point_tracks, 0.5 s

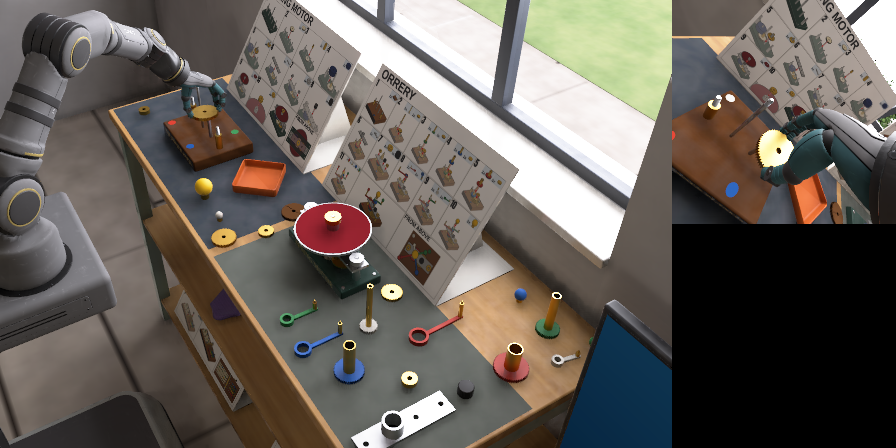R -301 -258 1691, -1 75 66, 86 -33 39, 53, tips 13 11 105, 20 77 107, 6 75 106. Base. Camera 1043, 0 -75 -66
0: (195.5, 61.2, 1.612)
1: (186.6, 113.3, 1.676)
2: (216.5, 104.5, 1.705)
3: (0.013, 0.011, 0.105)
4: (0.020, 0.077, 0.107)
5: (0.006, 0.075, 0.106)
base: (0.000, 0.000, 0.000)

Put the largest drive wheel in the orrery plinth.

0: (198.6, 61.2, 1.629)
1: (193.5, 111.9, 1.697)
2: (216.7, 104.4, 1.720)
3: (0.013, 0.022, 0.104)
4: (0.020, 0.076, 0.107)
5: (0.005, 0.065, 0.104)
base: (0.000, 0.000, 0.001)
